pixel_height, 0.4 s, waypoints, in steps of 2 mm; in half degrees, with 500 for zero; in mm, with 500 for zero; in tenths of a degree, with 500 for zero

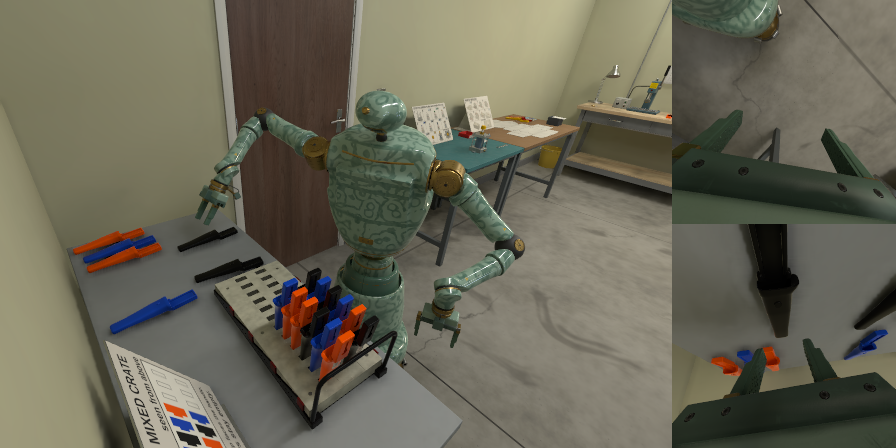R -470 650 1131, -39 81 -43, 74 0 -67, 52. L 386 888 814, 0 100 0, 92 0 -39, 110. Base. Camera 1515, 3 49 87, 100 -6 0

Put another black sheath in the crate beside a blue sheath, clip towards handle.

R202218433500500500500 L433336314 B499517484
